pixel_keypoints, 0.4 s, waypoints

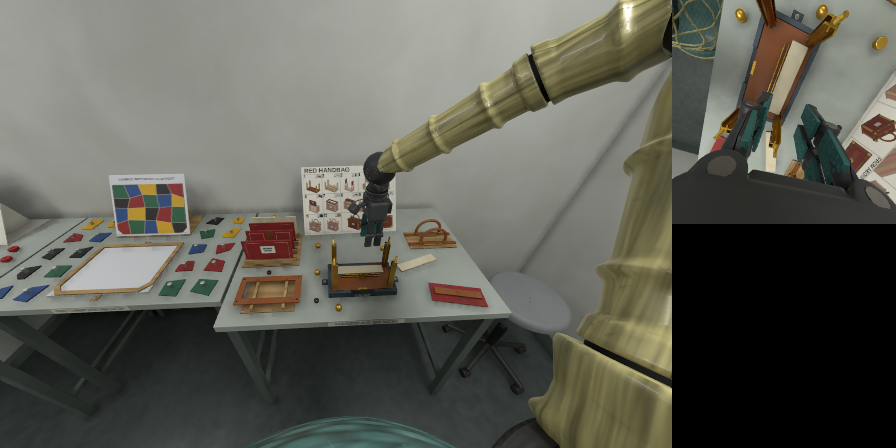R 112 40 728, -2 80 60, -15 -59 79, 41. Base. Camera 648, 0 -80 -59

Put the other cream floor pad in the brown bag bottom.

R562458508559514506553497506 B500500500
